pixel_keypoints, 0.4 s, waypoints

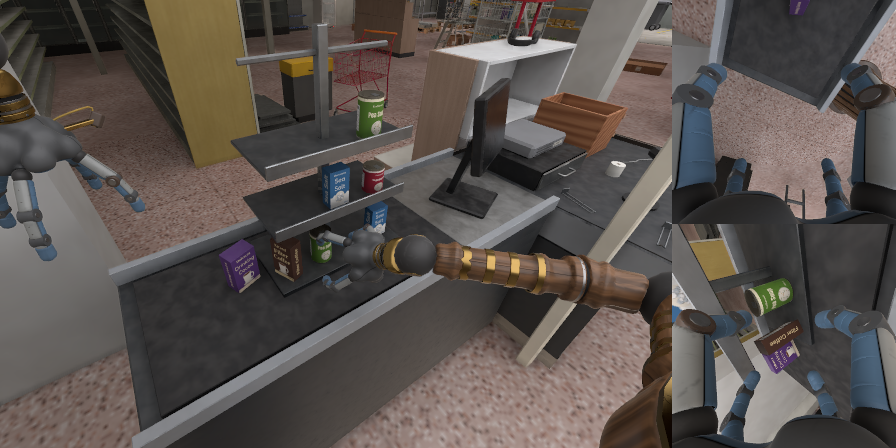R 13 91 862, -51 10 86, -49 78 -38, 123, tips 0 -72 179, 70 0 179, 0 70 179, -70 0 179. L -495 -23 595, 0 78 62, 97 -14 18, 195, tips 0 110 179, 110 0 179, 0 -110 179, -110 0 179. Camera 798, 0 -78 -63

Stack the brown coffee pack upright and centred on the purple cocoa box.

R519566579495519534480594561t500501500i501500500m500501500r499500500 L202394500301470500174493500
